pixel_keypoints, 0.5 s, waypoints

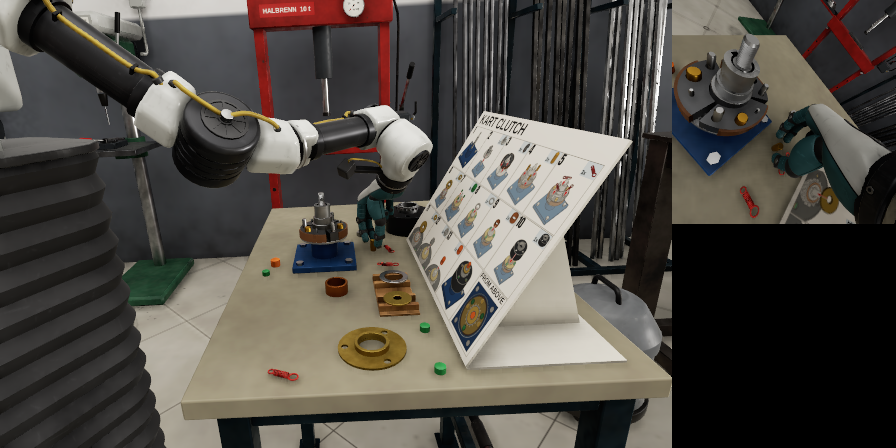R 77 29 851, 5 94 32, -35 -29 89, 24, tips 15 27 124, 24 66 126, 7 67 125, -10 40 66, -21 39 59. Base. Camera 1185, -5 -94 -32

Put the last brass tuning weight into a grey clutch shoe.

R535434499540523505533516493t500505500i500493500m500493500r500500500l500500499 B500500500
